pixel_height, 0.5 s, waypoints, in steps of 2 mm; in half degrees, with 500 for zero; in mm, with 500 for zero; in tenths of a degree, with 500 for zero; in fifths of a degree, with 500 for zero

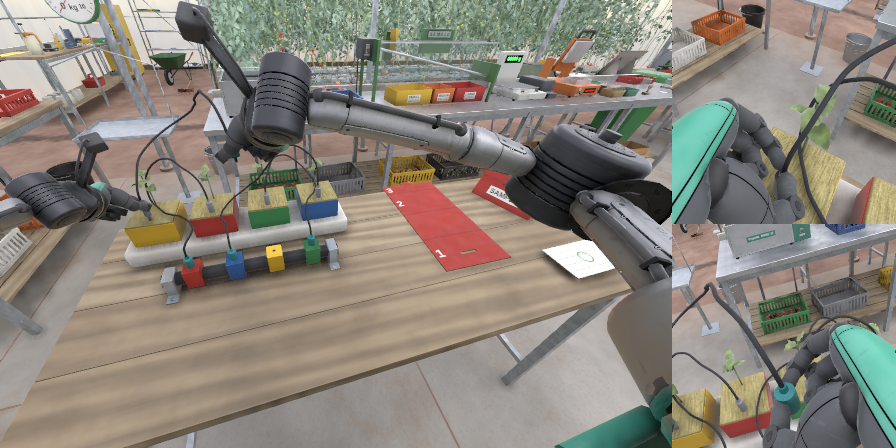R -175 182 405, -71 67 19, 23 -3 97, 5, tips 18 32 106, 19 59 108, 6 46 63, -10 44 56, -22 42 51. L -427 343 472, 32 73 60, 88 1 -47, 0, tips 20 -36 105, 19 -56 106, 7 -44 71, -10 -41 63, -22 -40 57. Base. Head -16 35. Camera 1353, 1 63 77, 100 -2 0

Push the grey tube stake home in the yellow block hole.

R228152585500500500495t500508496i502490495m500500500r500500500l500500500 L151214491498500500500t500483491i503515493m500500494r500500495l501499497 B500500500
